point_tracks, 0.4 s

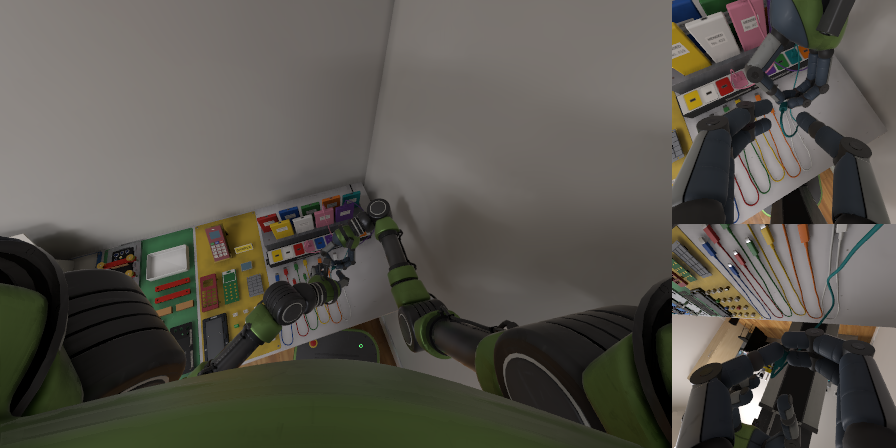R -7 143 831, -36 87 34, 91 25 33, 0, tips 0 -9 129, 12 6 129, -12 10 131. L -15 148 761, 15 -19 97, 97 22 -10, 26, tips 0 22 146, 12 -21 147, -12 -21 147. Base. Head 3 62. Camera 953, 0 -47 -88
0: (346.4, 235.1, 0.790)
1: (330.1, 264.7, 0.828)
2: (335.6, 265.9, 0.835)
3: (0.000, -0.009, 0.129)
4: (0.012, 0.006, 0.129)
5: (-0.012, 0.010, 0.131)
10: (322.8, 288.4, 0.645)
11: (337.6, 272.6, 0.759)
12: (323.0, 269.0, 0.763)
13: (0.000, 0.022, 0.146)
14: (0.012, -0.021, 0.147)
15: (-0.012, -0.021, 0.147)
base: (0.000, 0.000, 0.000)
head: (0.049, 1.080)

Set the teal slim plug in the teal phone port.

0: (346.7, 233.9, 0.797)
1: (329.7, 264.2, 0.826)
2: (335.1, 265.8, 0.832)
3: (0.000, -0.006, 0.127)
5: (-0.012, 0.007, 0.129)
10: (322.7, 288.4, 0.645)
11: (337.6, 272.7, 0.759)
12: (322.9, 269.0, 0.763)
13: (0.000, 0.023, 0.146)
15: (-0.012, -0.022, 0.147)
head: (0.048, 1.079)
